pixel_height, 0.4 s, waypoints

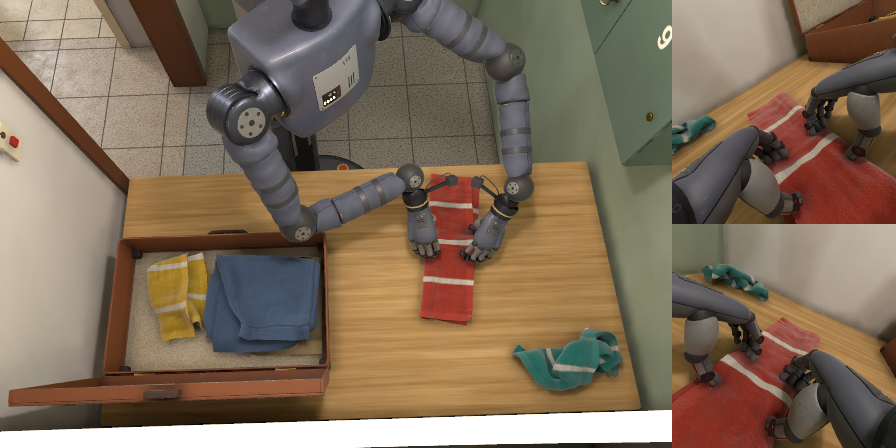R 246 1381 470, 32 95 -3, 6 -6 -100, 54, tips 15 10 124, 21 78 125, 4 80 125, -12 79 121, -27 81 109. L 334 1380 461, -29 96 4, 30 5 95, 52, tips 16 -12 125, 21 -78 125, 4 -80 125, -12 -81 122, -28 -79 109. Base. Camera 1402, -2 94 35, 100 2 0

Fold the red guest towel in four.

R433239020500500500487t500507500i500492500m500493500r500494500l500493500 L465242021501500500488t499494500i500507500m500507500r499507500l500508500 B500500500
